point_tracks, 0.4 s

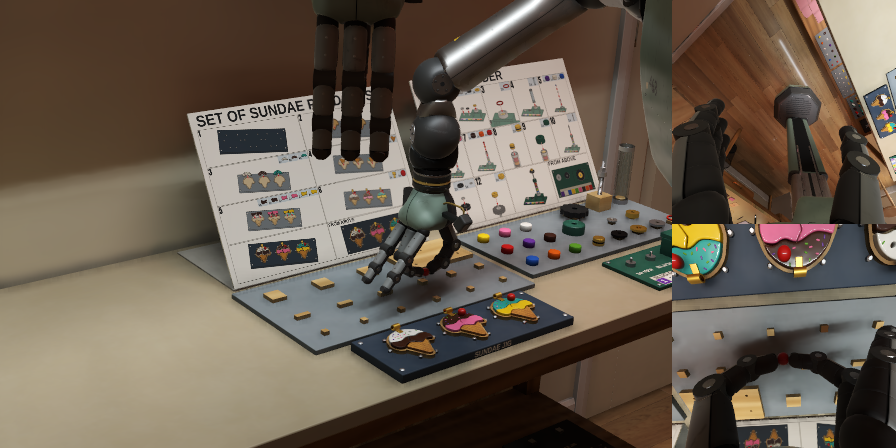R 142 81 1791, -4 94 35, -80 18 -58, 10, tips 0 -15 129, 23 99 132, 0 12 130, -23 99 133. L 15 -93 965, -3 93 36, 4 -35 93, 126, tips 0 76 145, 23 -74 147, 0 -74 147, -23 -74 147. Base. Camera 765, 4 -93 -36
0: (428.9, 202.7, 1.750)
1: (430.6, 271.6, 1.800)
2: (416.5, 275.4, 1.783)
3: (0.000, -0.015, 0.129)
4: (0.023, 0.099, 0.132)
5: (0.000, 0.012, 0.130)
6: (-0.023, 0.099, 0.133)
10: (357.6, -25.7, 0.922)
11: (354.1, 94.4, 1.033)
12: (349.7, 139.6, 0.897)
13: (0.000, 0.076, 0.145)
14: (0.023, -0.074, 0.147)
15: (0.000, -0.074, 0.147)
16: (-0.023, -0.074, 0.147)
base: (0.000, 0.000, 0.000)

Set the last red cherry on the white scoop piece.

0: (417.6, 227.1, 1.650)
1: (419.8, 299.3, 1.700)
2: (405.6, 303.5, 1.684)
3: (0.000, -0.014, 0.128)
4: (0.023, 0.100, 0.132)
5: (0.000, 0.011, 0.130)
10: (357.5, -25.7, 0.922)
11: (354.1, 94.3, 1.034)
12: (349.6, 139.5, 0.897)
